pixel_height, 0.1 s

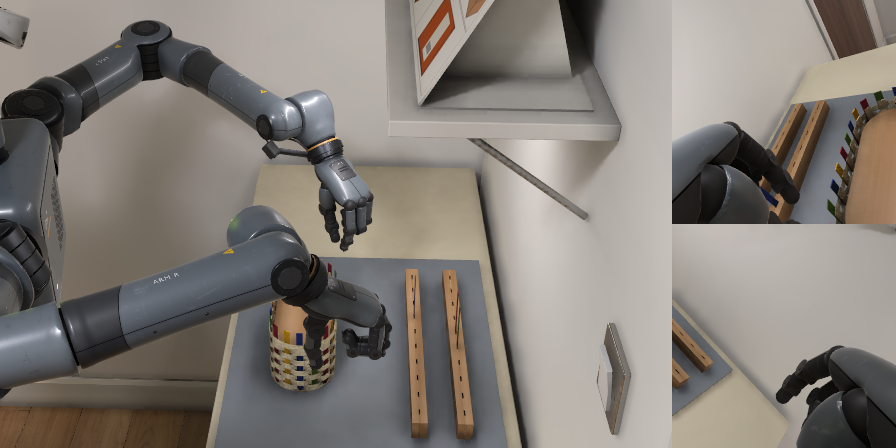R 21 829 984, 0 100 0, 99 0 17, 45, tips 17 5 123, 27 88 125, 6 44 74, -13 40 67. L 14 956 1445, -1 100 -10, -69 6 72, 5, tips 16 -31 124, 25 -61 125, 6 -44 74, -13 -40 66. Base. Camera 1134, 0 54 84, 100 0 0

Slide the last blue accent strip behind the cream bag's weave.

R349355305500500500499t500500500i500500500m500500500r500500500 L355239179500460499500t500499500i500500500m500500500r500500500 B500500500
